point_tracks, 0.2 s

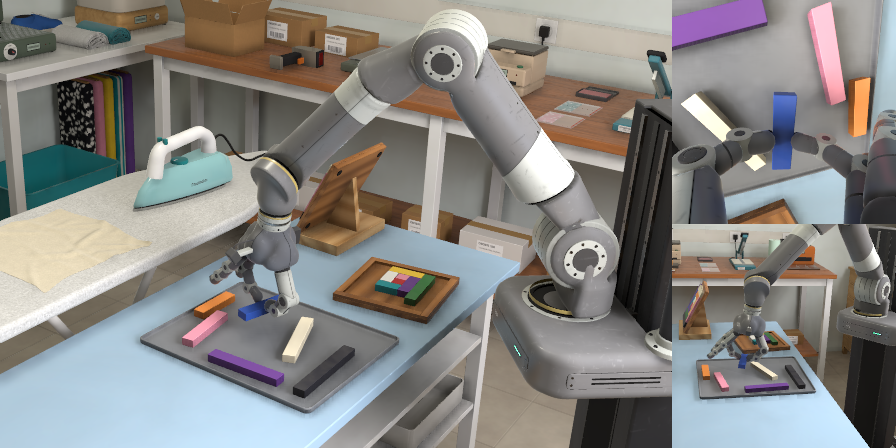R -138 152 1820, -14 87 48, -66 -45 61, 17, tips 0 -22 158, 30 114 166, 0 18 160, -30 110 168. Base. Camera 1698, 5 -92 -39
0: (269.2, 249.2, 1.762)
1: (268.1, 308.0, 1.808)
2: (256.2, 298.4, 1.831)
3: (0.000, -0.022, 0.158)
4: (0.030, 0.114, 0.166)
5: (0.000, 0.018, 0.160)
6: (-0.030, 0.110, 0.168)
base: (0.000, 0.000, 0.000)

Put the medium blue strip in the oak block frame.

0: (293.6, 240.4, 1.787)
1: (290.1, 296.6, 1.838)
2: (285.0, 290.3, 1.855)
3: (0.000, -0.020, 0.157)
4: (0.030, 0.117, 0.163)
5: (0.000, 0.014, 0.158)
